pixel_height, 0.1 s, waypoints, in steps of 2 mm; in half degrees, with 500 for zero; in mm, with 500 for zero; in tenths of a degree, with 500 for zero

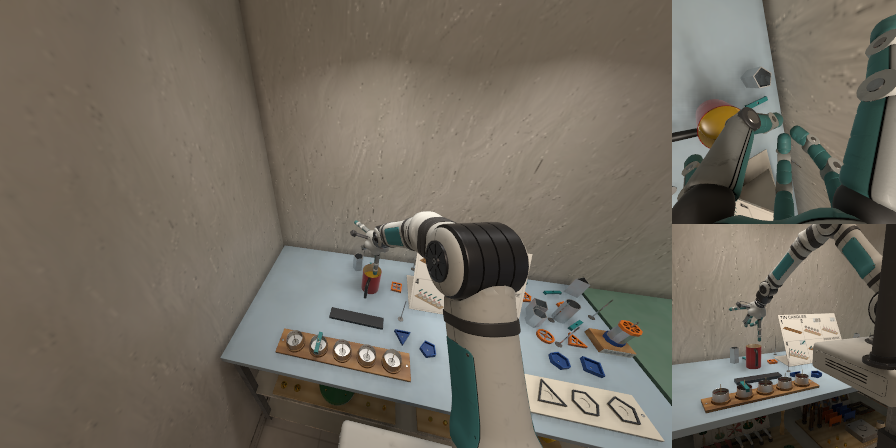R 159 643 722, -2 75 66, 95 -20 25, 15, tips 0 -16 147, 113 -37 129, 9 13 146, -9 13 147, -112 -36 130. Base. Camera 1709, 0 59 81, 100 0 0

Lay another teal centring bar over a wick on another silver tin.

R371236535510494500501t500500500i500500500m500501500r500500500l500500500 B500500500
